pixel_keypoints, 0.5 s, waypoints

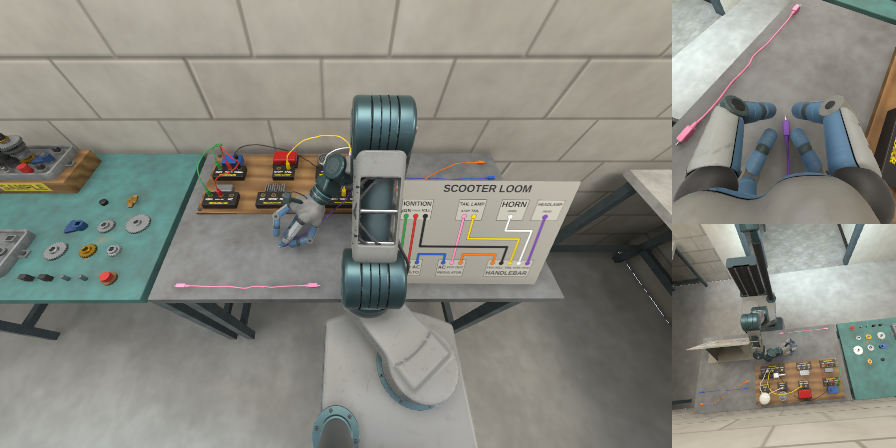R -151 40 744, -63 69 36, 5 -42 91, 36, tips 0 -27 158, 27 0 158, 0 27 158, -28 0 158. Base. Head 2 56. Camera 1537, 0 -55 -83

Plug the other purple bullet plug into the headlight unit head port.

R473479529449527531451517519t500502500i498500500m500498500r502500500
